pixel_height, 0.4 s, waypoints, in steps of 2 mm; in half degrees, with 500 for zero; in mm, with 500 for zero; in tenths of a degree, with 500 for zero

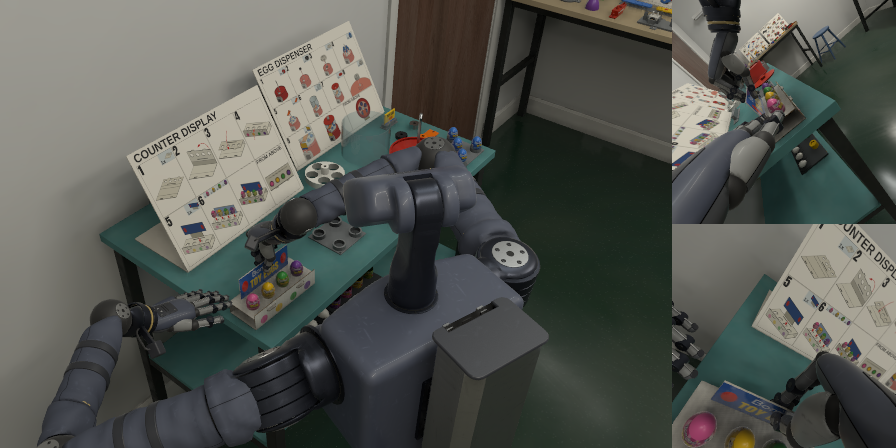R -149 1034 1111, -3 100 0, -67 -2 74, 0, tips 15 37 124, 24 48 125, 6 51 125, -10 43 56, -22 41 51. L -284 1095 950, 17 97 17, -68 24 -69, 30, tips 55 -104 74, 27 -145 95, 4 -153 102, -18 -145 97, -40 -123 85. Base. Camera 1914, 1 64 77, 100 -1 0

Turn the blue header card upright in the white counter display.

R262264440500500500506t500495500i501505502m500506500r500500499l501499501 L192338410500500500499t500500500i500501501m500500500r500500500l500499499 B500500500
